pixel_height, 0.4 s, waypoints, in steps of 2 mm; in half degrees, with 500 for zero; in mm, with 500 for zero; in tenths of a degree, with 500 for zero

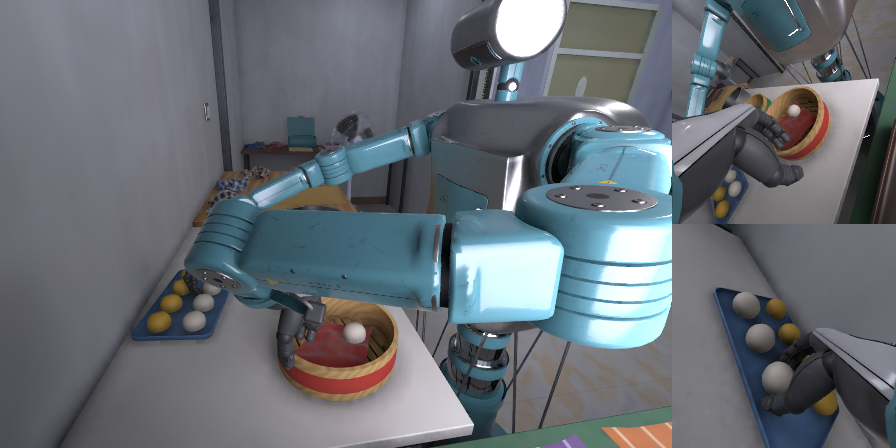R -314 471 748, 0 100 0, -80 0 -60, 57, tips 14 11 125, 21 82 125, 4 83 125. L -42 326 369, 0 100 0, -34 0 -94, 40, tips 15 -20 124, 21 -75 125, 4 -75 125. Base. Camera 1274, 1 36 93, 100 -3 0

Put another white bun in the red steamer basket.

R211285401500500500488t501507500i500495500m500495500 L298344474500500500501t500500500i500500500m500500500 B500500500
